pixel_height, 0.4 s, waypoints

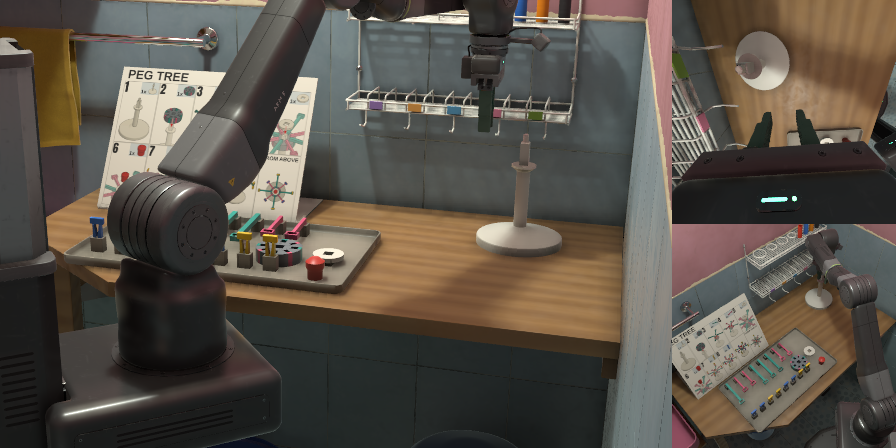R 265 375 1716, 0 100 0, -24 0 -97, 34. Base. Camera 609, 0 31 95, 100 -1 0

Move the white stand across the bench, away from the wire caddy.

R499117241501428490500 B500500500
